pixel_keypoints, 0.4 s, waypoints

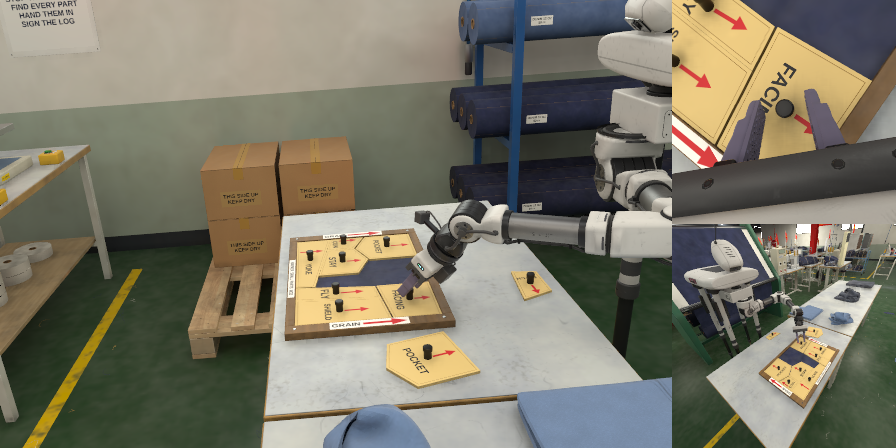R 159 132 1299, -41 61 68, 67 -30 68, 40. Base. Camera 647, -7 -93 -36

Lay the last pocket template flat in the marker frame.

R615516471 B500500500
